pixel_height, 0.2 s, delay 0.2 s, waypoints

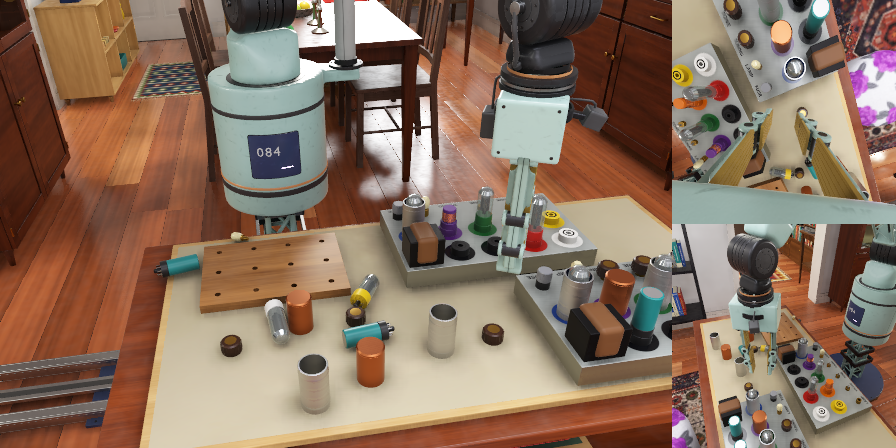R 241 468 699, 0 100 2, -36 2 -93, 46. Base. Camera 617, -2 52 86, 100 3 0

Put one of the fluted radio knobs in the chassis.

R496307072498501500500 B500500500
